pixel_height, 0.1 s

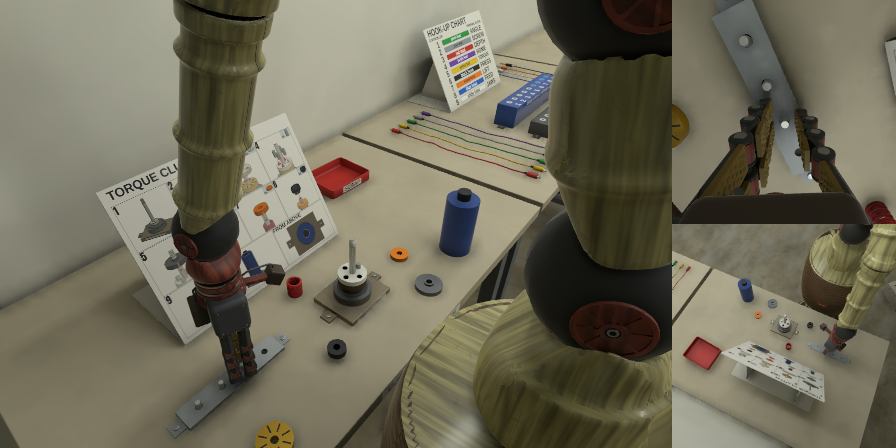R -171 607 437, 0 100 0, -47 0 88, 22. Base. Camera 638, -1 60 80, 100 2 0

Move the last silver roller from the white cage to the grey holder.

R238361030500500500496 B500500500
